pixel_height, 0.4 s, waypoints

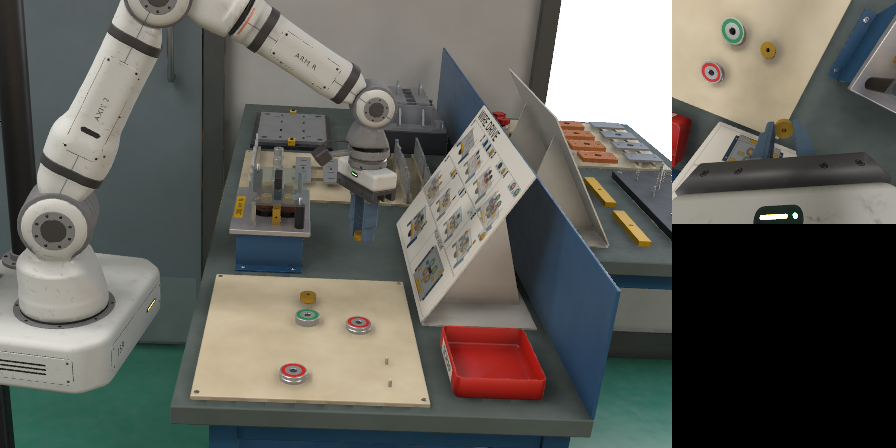R 80 584 1385, 0 100 -1, -53 1 85, 25. Base. Camera 685, 2 38 92, 100 -6 0

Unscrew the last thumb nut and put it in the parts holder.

R371270036500559499475 B500500500
